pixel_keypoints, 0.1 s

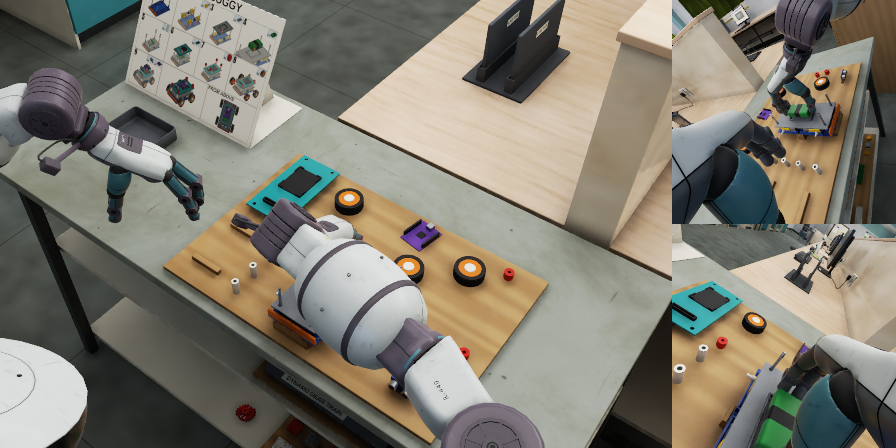R -18 88 1354, 0 67 74, 62 -58 53, 70, tips 21 12 153, 33 102 155, 9 103 154. L -311 -23 1295, 0 69 73, -99 9 -8, 113, tips 21 8 153, 33 -125 154, 9 -125 155. Base. Camera 1905, 0 -69 -72

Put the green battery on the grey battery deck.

R488507500475592503501554497t501515499i499492500m500492499 L306400500t500500500i500500500m500500500 B500500500
